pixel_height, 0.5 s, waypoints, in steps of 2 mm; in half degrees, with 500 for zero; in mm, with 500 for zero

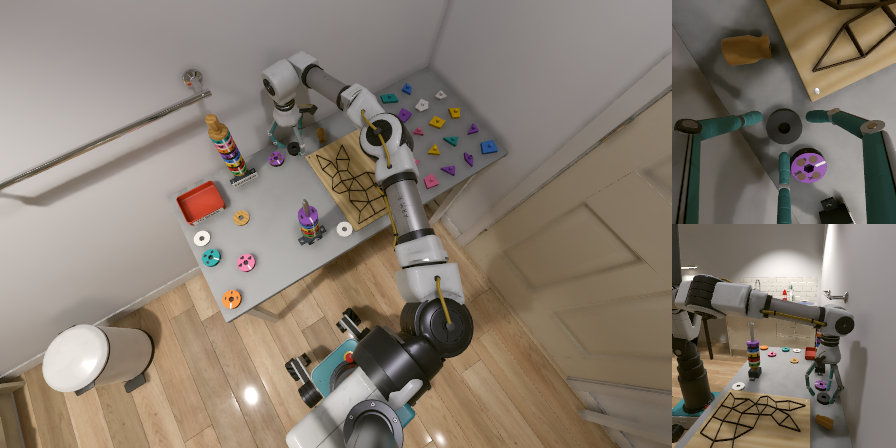R -148 932 651, 0 100 1, -42 1 -91, 64, tips 0 -38 199, 34 20 200, -33 19 199. Camera 1721, 0 93 36, 100 0 0

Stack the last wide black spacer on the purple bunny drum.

R293147387499499501501t500500500i500500500
